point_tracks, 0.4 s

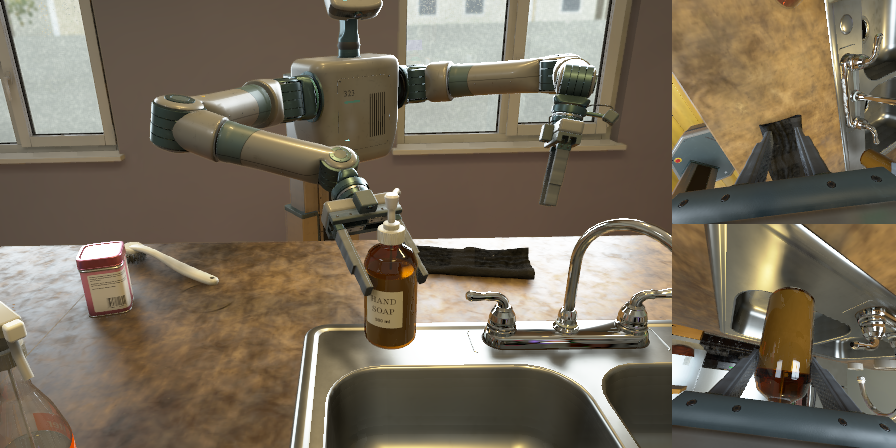R 91 87 832, 34 73 -59, 93 -16 33, 85. L 461 -52 1149, -20 98 6, -18 3 -98, 40. Camera 1541, -3 -93 -37
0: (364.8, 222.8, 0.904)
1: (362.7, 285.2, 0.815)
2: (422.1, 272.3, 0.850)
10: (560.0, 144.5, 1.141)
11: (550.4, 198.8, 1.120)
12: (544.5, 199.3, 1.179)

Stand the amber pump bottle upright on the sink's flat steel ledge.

0: (388.4, 220.5, 0.924)
1: (394.8, 280.4, 0.836)
2: (446.6, 267.3, 0.873)
10: (559.7, 144.2, 1.142)
11: (550.1, 198.4, 1.120)
12: (544.2, 198.9, 1.179)
